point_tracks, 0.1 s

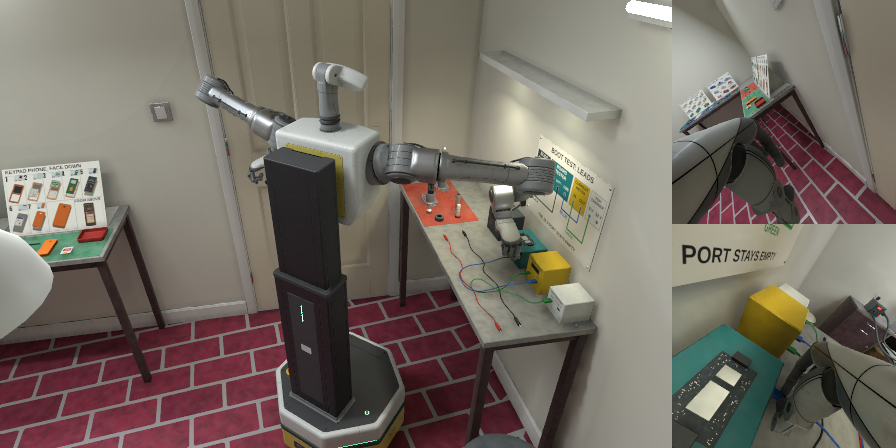R 640 120 1720, 8 81 59, 10 58 -81, 0, tips 18 42 122, 19 65 123, 7 48 68, -11 46 60. L -321 -176 2018, 0 80 60, 100 0 1, 15, tips 16 -29 122, 18 -73 124, 7 -47 80, -11 -43 71. Base. Camera 1894, -5 -84 -53
0: (513.4, 229.6, 1.650)
1: (507.7, 253.9, 1.728)
2: (509.8, 257.3, 1.712)
3: (0.018, 0.042, 0.122)
4: (0.019, 0.065, 0.123)
5: (0.007, 0.048, 0.068)
6: (-0.011, 0.046, 0.060)
10: (258.1, 157.7, 1.946)
11: (264.9, 182.2, 2.018)
12: (256.7, 182.2, 2.018)
13: (0.016, -0.029, 0.122)
14: (0.018, -0.073, 0.124)
15: (0.007, -0.047, 0.080)
16: (-0.011, -0.043, 0.071)
base: (0.000, 0.000, 0.000)

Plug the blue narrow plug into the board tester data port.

0: (513.6, 229.7, 1.650)
1: (508.0, 253.9, 1.729)
2: (510.2, 257.4, 1.712)
3: (0.020, 0.056, 0.116)
4: (0.021, 0.052, 0.118)
6: (-0.011, 0.046, 0.061)
10: (258.2, 157.7, 1.946)
11: (264.9, 182.2, 2.018)
12: (256.8, 182.2, 2.018)
13: (0.016, -0.029, 0.123)
14: (0.018, -0.074, 0.123)
16: (-0.011, -0.044, 0.071)
